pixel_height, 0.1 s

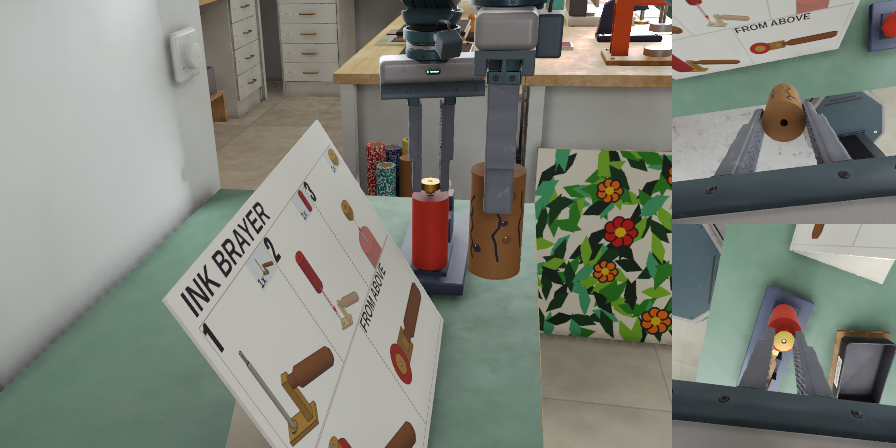R 112 331 885, 0 100 0, -100 0 4, 24. L 142 238 612, 0 100 0, 24 0 97, 49. Base. Camera 481, -2 40 92, 100 4 0

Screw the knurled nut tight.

R430181149500477500510 L498186243500500500490 B500500500
